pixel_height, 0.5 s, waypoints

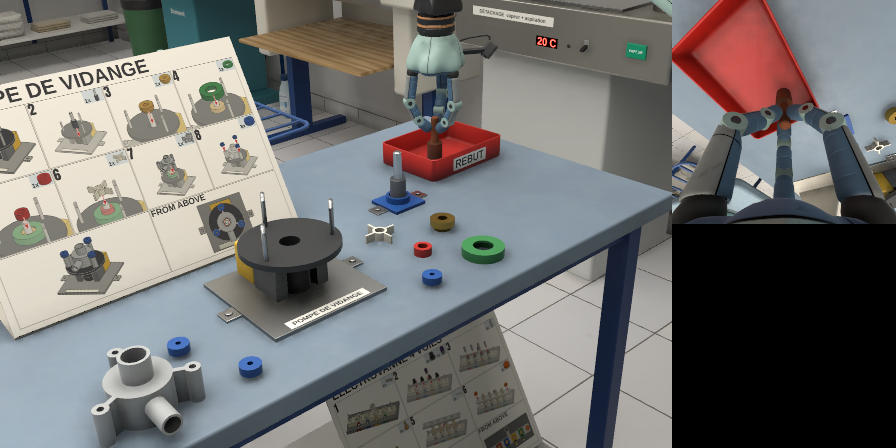R 142 429 1234, 0 100 0, -37 -1 -93, 8, tips 0 -11 146, 10 6 147, -11 7 147. Base. Camera 514, -2 44 90, 100 5 0

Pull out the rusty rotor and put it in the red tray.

R434128074500500500492t500507497i489495494m511494494
